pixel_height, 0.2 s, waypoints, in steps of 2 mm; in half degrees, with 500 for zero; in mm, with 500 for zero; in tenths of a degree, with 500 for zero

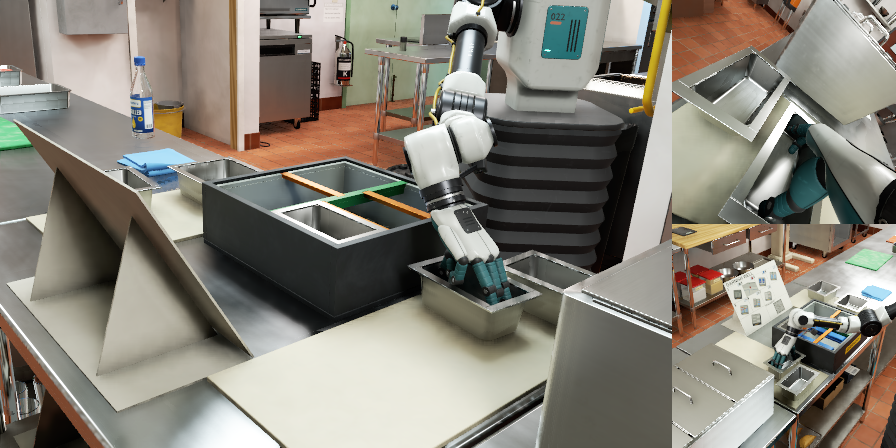R 219 453 925, -5 100 6, 63 8 -78, 95, tips 19 -3 125, 25 123 116, 4 91 125, -12 123 115, -19 34 62. Base. Camera 1395, 2 35 94, 100 -4 0

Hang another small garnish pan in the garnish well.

R465293471500500500501t502480492i499506496r497515489l500500500 B500500500
